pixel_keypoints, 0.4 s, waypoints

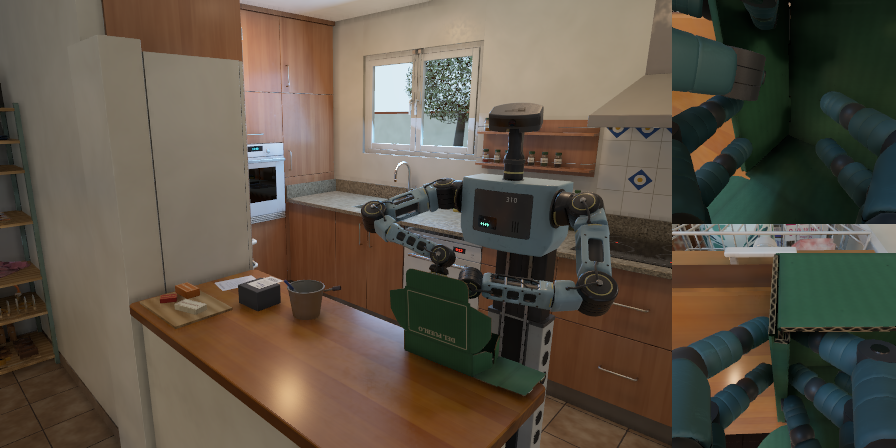R 284 315 1424, -26 96 -10, 71 12 -69, 6, tips 18 -13 129, 19 9 129, -19 9 129, -19 -13 129. L 275 319 1361, -42 72 56, 57 69 -46, 49, tips 18 31 131, 19 -34 132, -19 -31 131, -19 31 131. Base. Camera 1627, -1 -97 -23

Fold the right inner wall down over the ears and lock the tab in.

R601571501587624504596628500t500499501i500500500m500499501r500500501 L611623505595672504583651500t500500500i500529494m500500500r500500500 B500500500
